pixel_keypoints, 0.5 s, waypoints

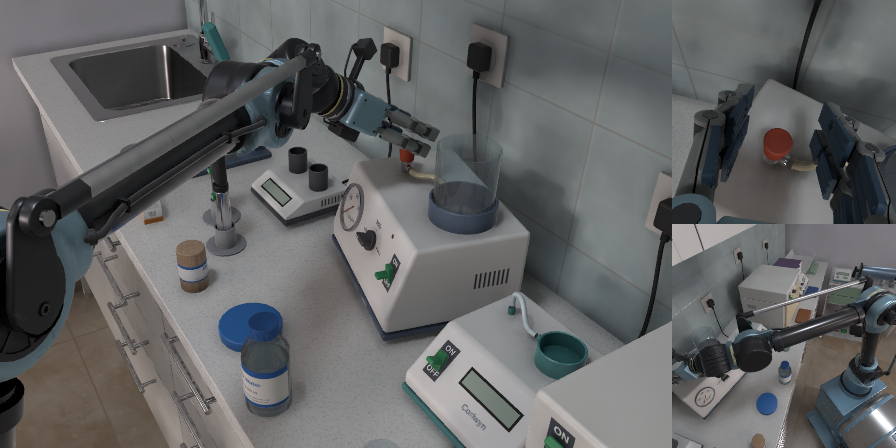R 115 -145 1110, 70 20 68, 55 46 -70, 60. Camera 711, 0 -84 -54

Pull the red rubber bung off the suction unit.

R520337507557359505587385508
